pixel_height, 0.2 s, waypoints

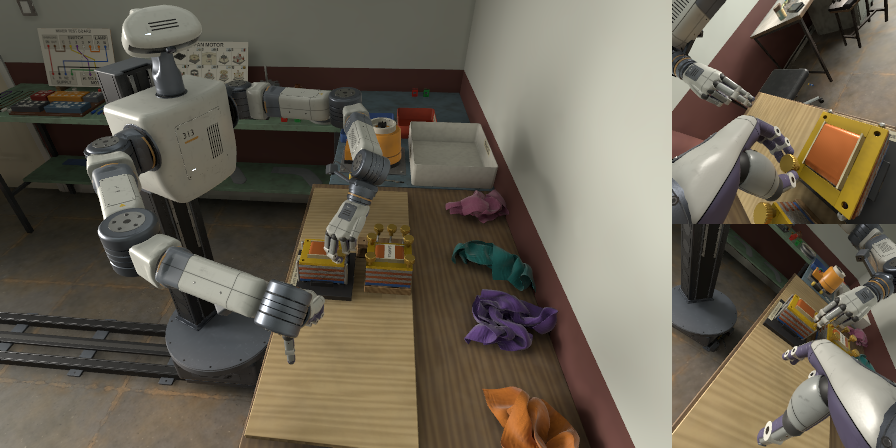R -88 664 515, 0 100 0, 11 -1 99, 96, tips 15 -10 123, 24 103 125, 6 105 125, -10 40 66, -21 39 60. L 1 672 757, 1 100 -2, 59 1 80, 18, tips 16 -29 124, 24 -63 125, 6 -62 125, -10 -43 56, -22 -41 51. Base. Camera 807, -1 61 79, 100 2 0

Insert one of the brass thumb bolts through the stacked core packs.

R296331142t500500500i500502500m500500500r500500500l500500500 L340252134500500500506t500504500i501496500m501496500r500500500l501501501 B500500500
